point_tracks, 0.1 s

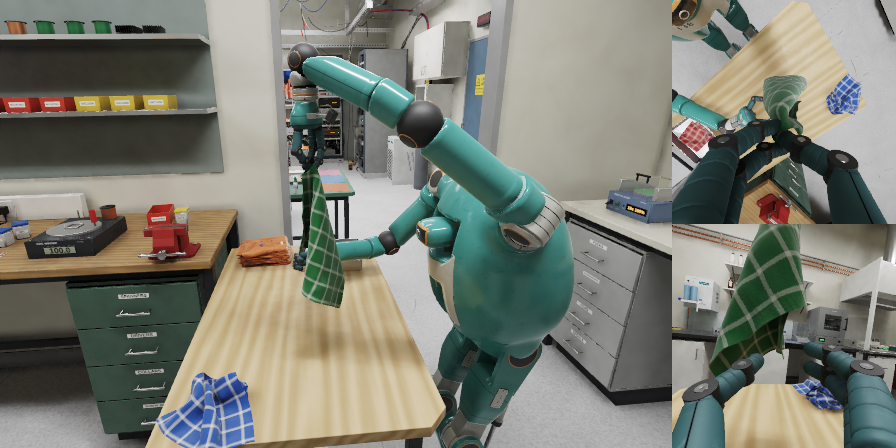R -69 119 1079, -8 7 -99, -98 -18 7, 43, tips 0 -31 146, 12 29 146, -12 29 146. L -66 -141 921, 2 95 32, -58 27 -77, 0, tips 0 2 141, 12 -9 145, -12 0 142. Base. Camera 668, -2 -95 -32
0: (316.1, 258.1, 1.198)
1: (321.5, 267.2, 1.077)
2: (299.7, 263.1, 1.081)
3: (0.000, -0.031, 0.146)
4: (0.012, 0.029, 0.146)
5: (-0.012, 0.029, 0.146)
10: (305.1, 112.8, 0.882)
11: (304.8, 165.2, 0.913)
12: (310.0, 163.9, 0.928)
13: (0.000, 0.002, 0.141)
14: (0.012, -0.009, 0.145)
15: (-0.012, 0.000, 0.142)
base: (0.000, 0.000, 0.000)

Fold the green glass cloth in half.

0: (315.3, 259.2, 1.196)
1: (320.8, 268.0, 1.074)
2: (299.2, 263.8, 1.078)
3: (0.000, -0.030, 0.145)
4: (0.012, 0.030, 0.146)
10: (305.2, 112.8, 0.882)
11: (304.8, 165.2, 0.913)
12: (310.1, 163.9, 0.928)
13: (0.000, -0.017, 0.128)
14: (0.012, 0.014, 0.133)
15: (-0.012, 0.013, 0.135)
